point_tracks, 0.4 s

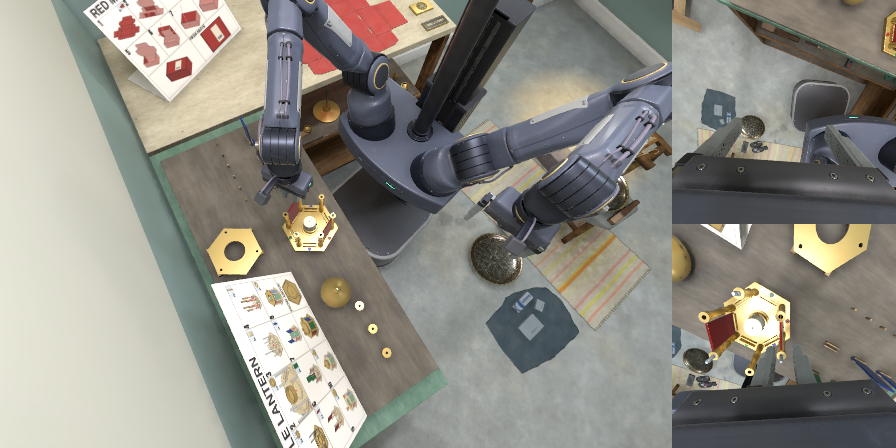R -117 -75 807, -5 34 94, -90 -42 11, 22. L 331 21 651, -5 33 94, -71 -68 20, 110. Base. Camera 908, 5 -33 -94
0: (285.4, 171.9, 0.694)
1: (297.3, 197.8, 0.804)
2: (283.1, 191.2, 0.809)
10: (528.3, 212.3, 0.538)
11: (467.5, 212.4, 0.664)
12: (517.3, 254.5, 0.638)
base: (0.000, 0.000, 0.000)

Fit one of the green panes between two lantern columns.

0: (286.8, 153.7, 0.708)
1: (299.9, 179.6, 0.821)
2: (282.9, 176.9, 0.822)
10: (528.1, 212.3, 0.538)
11: (467.3, 212.3, 0.664)
12: (517.2, 254.4, 0.638)
